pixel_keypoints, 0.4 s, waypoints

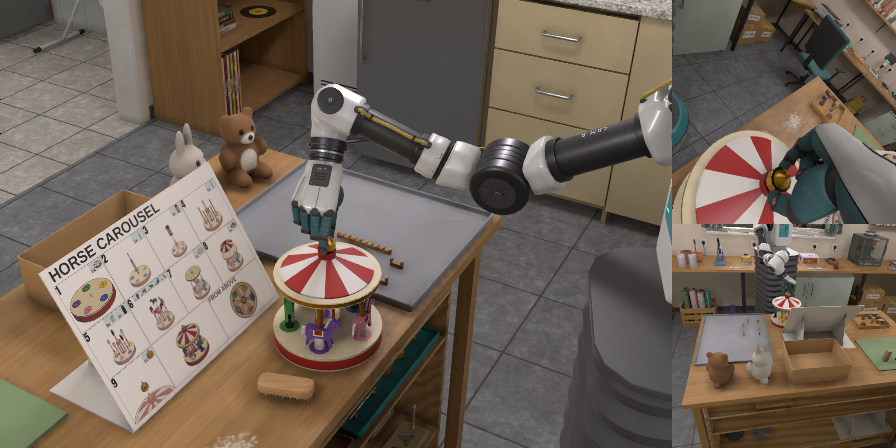R -16 29 1534, 1 84 54, -25 52 -82, 12, tips 14 28 124, 15 67 125, 6 44 71, -10 40 63, -21 40 57. Base. Camera 1860, 0 -84 -54

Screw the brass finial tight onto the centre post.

R490434500495521494486526505t502515495i502485496m500500495r500500495l501501497 B500500500
